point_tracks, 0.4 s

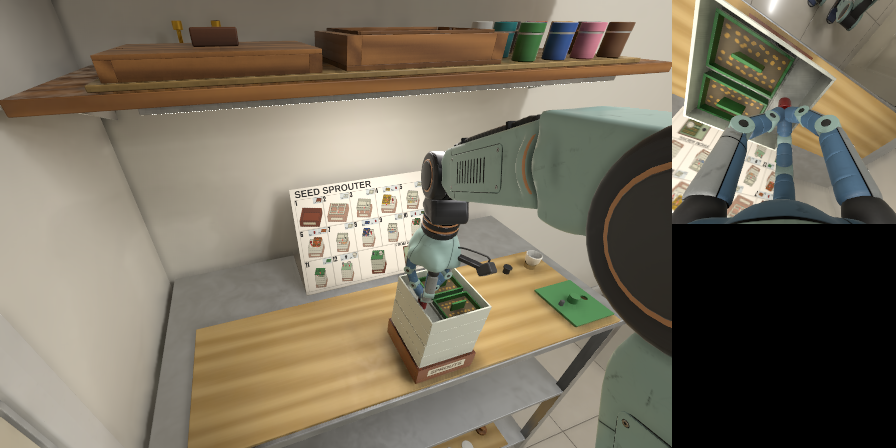R 175 133 603, 1 82 57, -95 18 -25, 0, tips 0 -6 147, 7 4 147, -6 4 147. Base. Head -16 34. Camera 661, 0 -83 -56
0: (434.8, 242.8, 0.535)
1: (428.3, 289.7, 0.606)
2: (419.4, 292.1, 0.601)
3: (0.000, -0.006, 0.147)
4: (0.007, 0.004, 0.147)
5: (-0.006, 0.004, 0.147)
base: (0.000, 0.000, 0.000)
head: (-0.279, 0.595)

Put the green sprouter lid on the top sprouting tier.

0: (436.3, 236.8, 0.527)
1: (429.5, 284.9, 0.598)
2: (420.5, 287.3, 0.593)
3: (0.000, 0.006, 0.141)
4: (-0.007, -0.004, 0.139)
5: (0.009, -0.005, 0.138)
